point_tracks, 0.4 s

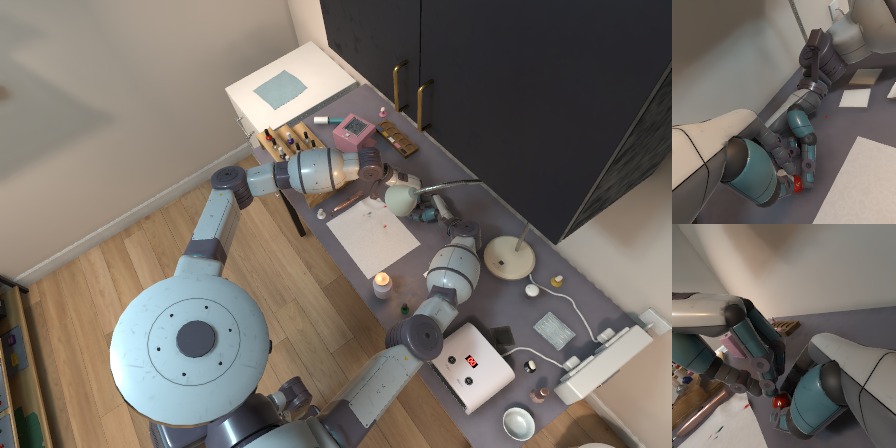R 274 -51 1539, -78 7 62, 29 -84 46, 11, tips 22 36 153, 23 80 155, 9 55 80. L 255 -76 1502, 15 50 85, -99 13 10, 2, tips 21 -47 153, 34 -68 154, 8 -71 154. Base. Camera 1339, -16 -50 -85
0: (440.8, 205.6, 1.464)
1: (409.2, 212.4, 1.532)
2: (411.0, 205.4, 1.546)
3: (0.022, 0.036, 0.153)
4: (0.023, 0.080, 0.155)
5: (0.009, 0.055, 0.080)
10: (406.3, 182.2, 1.400)
11: (403.4, 202.2, 1.504)
12: (409.5, 201.4, 1.501)
13: (0.021, -0.047, 0.153)
14: (0.034, -0.068, 0.154)
15: (0.008, -0.071, 0.154)
base: (0.000, 0.000, 0.000)

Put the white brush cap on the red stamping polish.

0: (440.9, 205.6, 1.465)
1: (409.6, 211.2, 1.535)
2: (410.7, 206.7, 1.544)
3: (0.022, 0.043, 0.152)
4: (0.024, 0.073, 0.153)
5: (0.009, 0.055, 0.079)
10: (406.2, 181.5, 1.404)
11: (404.1, 200.4, 1.510)
12: (409.1, 202.4, 1.502)
13: (0.021, -0.062, 0.148)
14: (0.032, -0.061, 0.152)
15: (0.008, -0.062, 0.150)
